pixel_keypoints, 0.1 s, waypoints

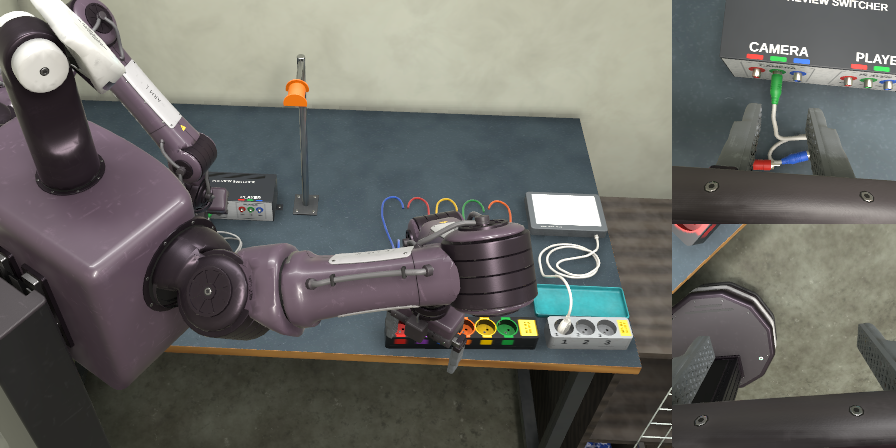R 147 211 1322, -1 68 74, 81 44 -39, 110. L -275 -31 1667, 2 18 98, 100 4 -2, 34. Base. Camera 1297, 0 -68 -74

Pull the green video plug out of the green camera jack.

R591620500553654500617711500 L361468518384485516359483517 B500500500
